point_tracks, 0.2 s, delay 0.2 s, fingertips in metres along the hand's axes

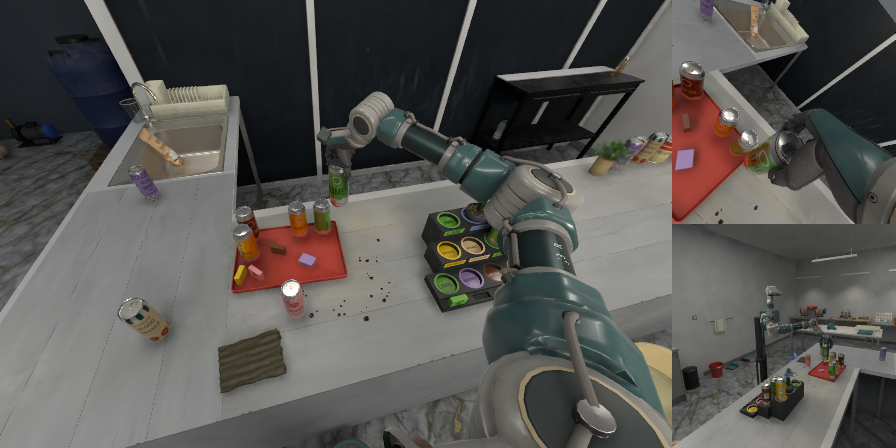R 10 -148 725, 0 69 73, -48 -64 60, 51, tips 15 13 124, 24 80 125, 6 79 125, -10 42 56, -22 42 51. Base. Head -28 46. Camera 719, 0 -69 -72
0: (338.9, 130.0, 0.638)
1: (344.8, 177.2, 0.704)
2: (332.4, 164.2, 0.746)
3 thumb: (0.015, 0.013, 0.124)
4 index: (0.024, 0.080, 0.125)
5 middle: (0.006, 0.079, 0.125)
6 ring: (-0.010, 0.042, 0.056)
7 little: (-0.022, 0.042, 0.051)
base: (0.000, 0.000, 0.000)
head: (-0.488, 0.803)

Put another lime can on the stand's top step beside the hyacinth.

0: (381.8, 135.4, 0.644)
1: (383.2, 179.7, 0.716)
2: (369.4, 170.4, 0.746)
3 thumb: (0.016, 0.036, 0.121)
4 index: (0.023, 0.066, 0.124)
5 middle: (0.006, 0.068, 0.123)
6 ring: (-0.011, 0.043, 0.056)
head: (-0.491, 0.803)
